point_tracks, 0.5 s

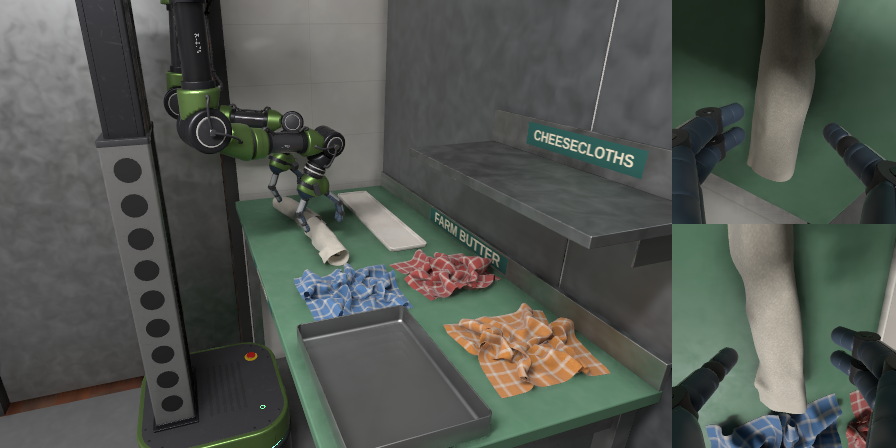R -39 -7 1331, 22 87 45, 92 -33 19, 81, tips 0 -50 145, 12 49 147, -12 49 147. L -158 -106 1562, 18 85 49, -79 42 -45, 68, tips 0 43 146, 12 -42 147, -12 -42 147. Base. Camera 1393, -1 -92 -39
0: (311.7, 183.3, 1.278)
1: (305.4, 226.5, 1.321)
2: (337.8, 214.9, 1.341)
3: (0.000, -0.050, 0.145)
4: (0.012, 0.049, 0.147)
5: (-0.012, 0.049, 0.147)
10: (280.5, 159.5, 1.503)
11: (277.9, 197.0, 1.542)
12: (299.5, 186.9, 1.582)
13: (0.000, 0.043, 0.146)
14: (0.012, -0.042, 0.147)
15: (-0.012, -0.042, 0.147)
base: (0.000, 0.000, 0.000)

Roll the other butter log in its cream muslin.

0: (311.6, 183.3, 1.278)
1: (305.3, 226.6, 1.321)
2: (337.8, 214.9, 1.341)
10: (285.2, 158.7, 1.512)
11: (280.1, 197.1, 1.547)
12: (306.1, 185.0, 1.594)
13: (0.000, 0.054, 0.146)
14: (0.012, -0.053, 0.147)
15: (-0.012, -0.053, 0.147)
